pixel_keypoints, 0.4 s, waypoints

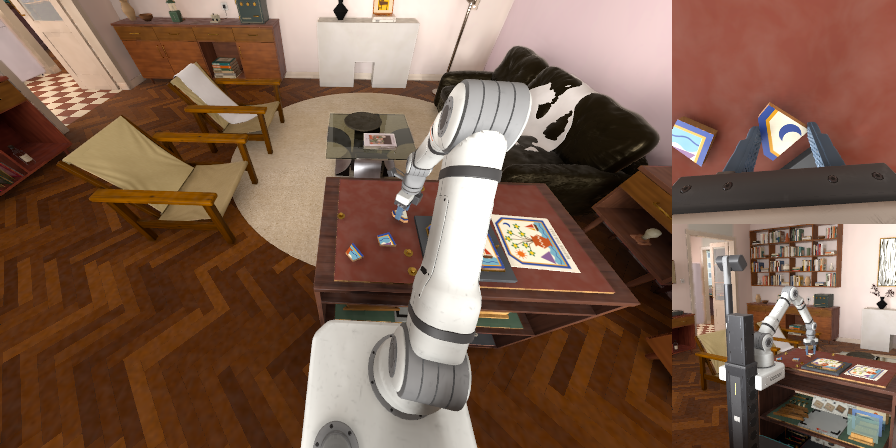R 259 -48 873, -1 62 79, 64 -60 47, 54. Base. Head 3 52. Camera 1530, 0 -62 -78

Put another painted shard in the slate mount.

R584439463568480476580470458 B500500500
